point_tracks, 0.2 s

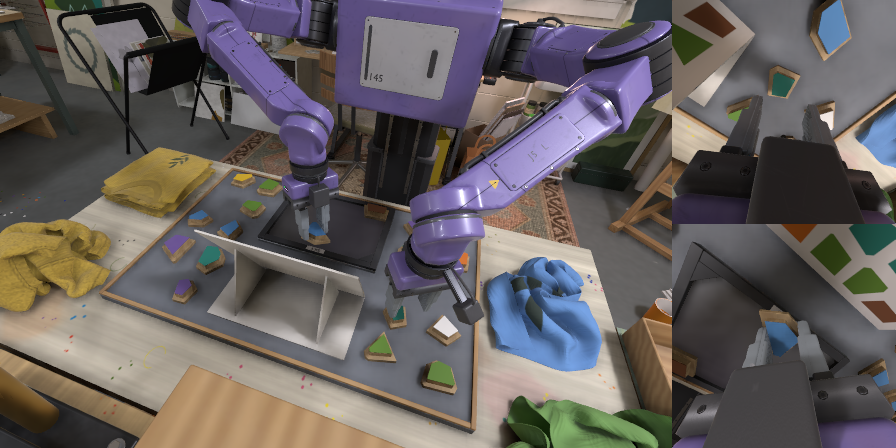R -46 10 684, 1 81 58, -87 30 -39, 32. L 120 132 558, -6 66 75, 98 -12 18, 49. Base. Camera 552, 4 -74 -67
0: (308.9, 175.0, 0.614)
1: (323.7, 223.9, 0.694)
2: (300.7, 231.7, 0.674)
10: (426.0, 260.7, 0.469)
11: (426.5, 299.3, 0.564)
12: (387.9, 306.2, 0.552)
base: (0.000, 0.000, 0.000)

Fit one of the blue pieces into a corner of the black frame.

0: (343.9, 180.9, 0.616)
1: (354.4, 227.2, 0.700)
2: (336.2, 237.7, 0.675)
10: (406.9, 291.4, 0.438)
11: (409.5, 325.2, 0.536)
12: (369.0, 335.2, 0.520)
